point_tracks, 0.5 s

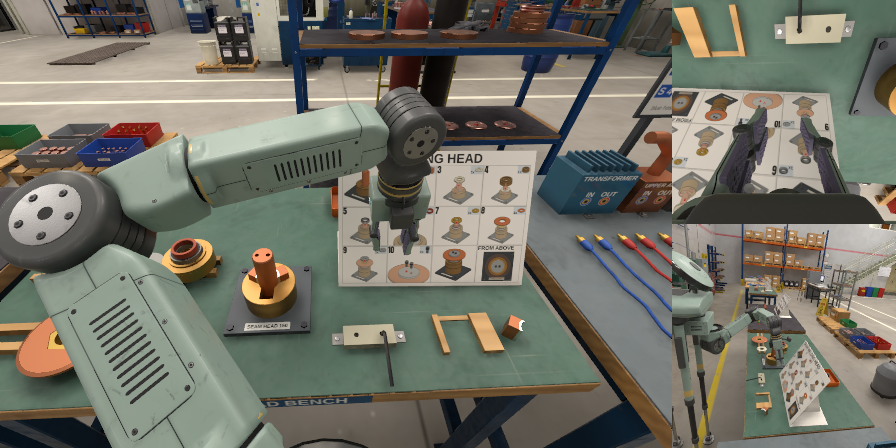R 104 32 538, 7 60 79, -100 7 4, 43. Base. Head -4 40. Camera 538, 0 -77 -64
0: (396.5, 196.5, 0.443)
1: (407.2, 238.9, 0.537)
2: (373.6, 241.0, 0.540)
base: (0.000, 0.000, 0.000)
head: (-0.062, 0.699)

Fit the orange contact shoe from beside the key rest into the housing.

0: (491.7, 226.0, 0.433)
1: (477.8, 264.1, 0.530)
2: (454.3, 279.8, 0.507)
head: (-0.064, 0.699)
